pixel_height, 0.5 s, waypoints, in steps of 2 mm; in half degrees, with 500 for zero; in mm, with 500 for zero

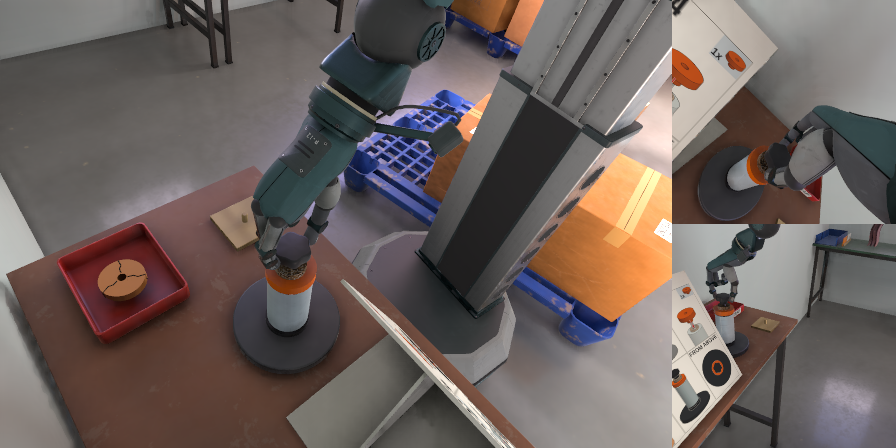R -4 356 266, -2 100 -1, -73 -2 -68, 23, tips 14 19 124, 15 70 125, 7 45 62. Camera 1329, 9 76 65, 99 -12 0

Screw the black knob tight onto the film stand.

R295227487500504500517t500491500i501516500m500500507
